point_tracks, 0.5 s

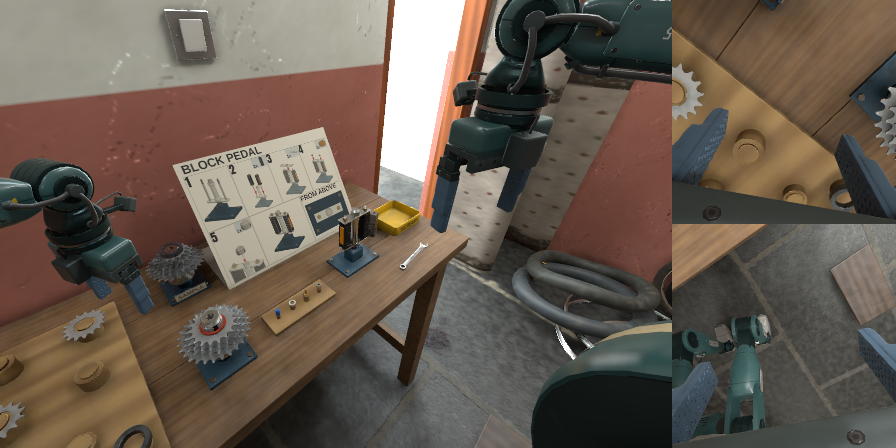R 187 -18 390, 0 83 56, 91 -23 34, 110. L -355 122 484, 0 82 57, 94 19 -27, 84. Base. Camera 509, 0 -83 -56
0: (503.2, 117.9, 0.323)
1: (435.7, 221.1, 0.368)
2: (508.2, 200.0, 0.412)
10: (87.2, 239.6, 0.416)
11: (146.0, 304.7, 0.470)
12: (99.4, 288.6, 0.498)
base: (0.000, 0.000, 0.000)

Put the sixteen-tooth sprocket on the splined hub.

0: (503.1, 118.0, 0.323)
1: (435.8, 221.2, 0.368)
2: (508.2, 200.0, 0.412)
10: (35.9, 250.5, 0.450)
11: (88.7, 315.2, 0.496)
12: (62.0, 290.5, 0.541)
